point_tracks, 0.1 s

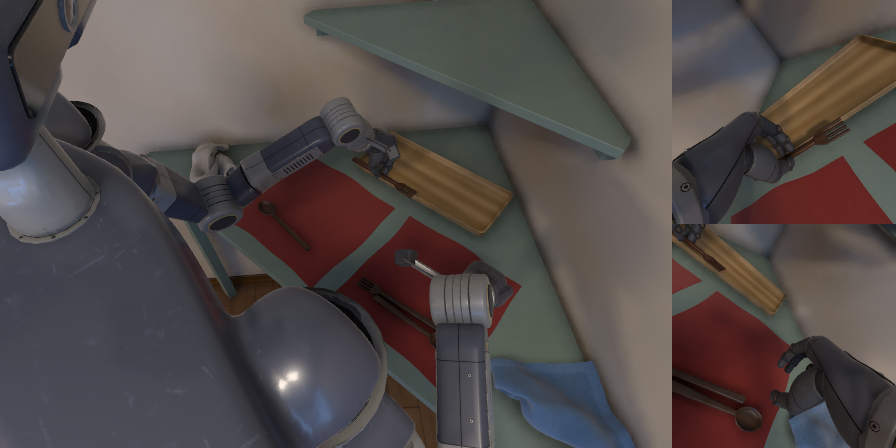R 229 138 734, 5 59 81, 66 -62 41, 35, tips 14 22 125, 24 72 125, 6 71 126, -10 40 66, -21 40 59. L 104 -125 972, 3 60 80, -66 61 -43, 6, tips 15 -36 124, 24 -56 125, 7 -57 125, -10 -42 56, -22 -42 51. Base. Camera 776, -5 -59 -81
0: (480.1, 267.0, 0.637)
1: (455.8, 311.7, 0.722)
2: (472.1, 290.1, 0.745)
3: (0.014, 0.022, 0.125)
4: (0.024, 0.072, 0.125)
5: (0.006, 0.071, 0.126)
6: (-0.010, 0.040, 0.066)
7: (-0.021, 0.040, 0.059)
10: (382.3, 129.7, 0.877)
11: (375.9, 172.7, 0.967)
12: (382.6, 166.7, 0.978)
13: (0.015, -0.036, 0.124)
14: (0.024, -0.056, 0.125)
15: (0.007, -0.057, 0.125)
16: (-0.010, -0.042, 0.056)
17: (-0.022, -0.042, 0.051)
base: (0.000, 0.000, 0.000)

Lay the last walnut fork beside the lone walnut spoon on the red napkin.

0: (480.1, 266.9, 0.637)
1: (455.7, 311.7, 0.723)
2: (472.2, 290.0, 0.745)
3: (0.015, 0.022, 0.125)
4: (0.023, 0.072, 0.125)
6: (-0.010, 0.040, 0.065)
7: (-0.021, 0.039, 0.059)
10: (371.8, 135.2, 0.870)
11: (365.4, 178.3, 0.958)
12: (370.9, 173.9, 0.967)
13: (0.017, -0.050, 0.119)
14: (0.022, -0.048, 0.123)
15: (0.006, -0.050, 0.122)
16: (-0.011, -0.042, 0.057)
17: (-0.021, -0.041, 0.052)
